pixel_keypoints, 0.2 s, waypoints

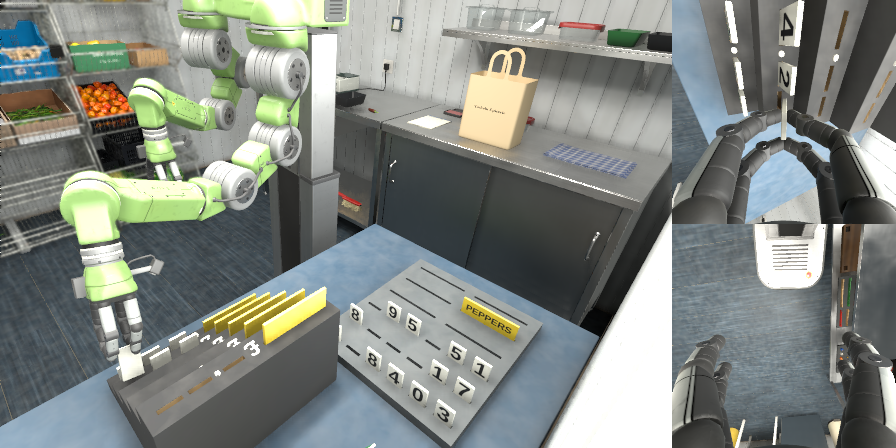R -482 -102 1125, -4 85 52, 63 42 -65, 126, tips 18 -74 147, 18 74 147, -18 74 147, -18 -74 147. L -359 210 664, 13 98 11, 67 -1 -74, 0, tips 18 8 146, 18 -8 146, -18 -5 145, -18 5 145. Base. Camera 678, 4 -85 -52

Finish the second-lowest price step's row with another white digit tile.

R323385500322432500340460500 L275590504291694507287689507t500482491i501525486m500522487r500478487 B500500500
